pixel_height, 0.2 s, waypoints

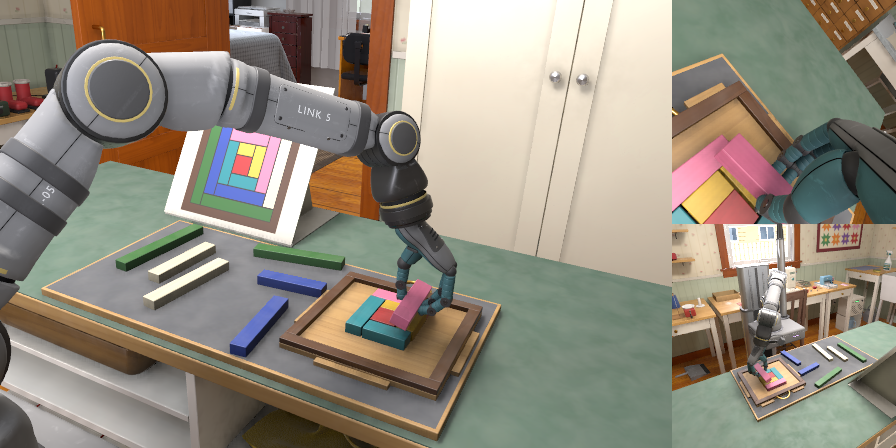R 118 393 676, -25 96 10, 89 27 -38, 20, tips 13 23 105, 18 55 106, 4 55 105. Base. Camera 466, 1 39 92, 100 -4 0

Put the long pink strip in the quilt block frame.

R434306064503507505486t500508498i500496499m500496499 B500500500
